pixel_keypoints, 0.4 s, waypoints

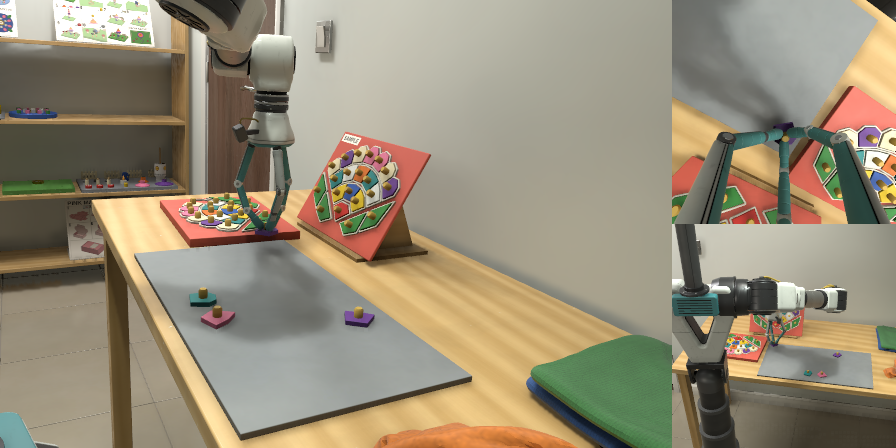R -125 -1 1065, -6 96 26, -47 -26 84, 8, tips 0 -8 199, 9 6 199, -10 6 199. Base. Camera 1125, 6 -96 -26

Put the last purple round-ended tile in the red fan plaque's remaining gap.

R432387502432486507426482499t500510496i487491495m513492495 B500500500
